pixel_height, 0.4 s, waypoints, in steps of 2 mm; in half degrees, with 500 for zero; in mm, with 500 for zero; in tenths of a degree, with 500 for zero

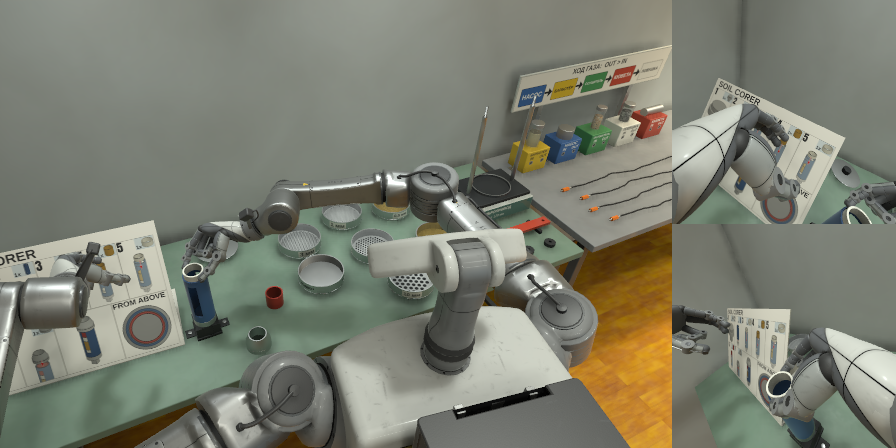R -305 752 762, -52 61 -60, -75 1 66, 26, tips 13 19 134, 16 74 135, 7 48 68, -11 47 60. L -440 679 680, 32 67 67, 91 0 -42, 62, tips 12 -12 134, 25 -90 136, 7 -90 135, -11 -43 71. Base. Camera 1711, 1 63 77, 100 -1 0

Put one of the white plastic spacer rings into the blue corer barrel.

R192267480500500500498t500500499i500501500m500500500r500500500 L107270516500500500501t500500500i500500500m500500500r500499500 B500500500
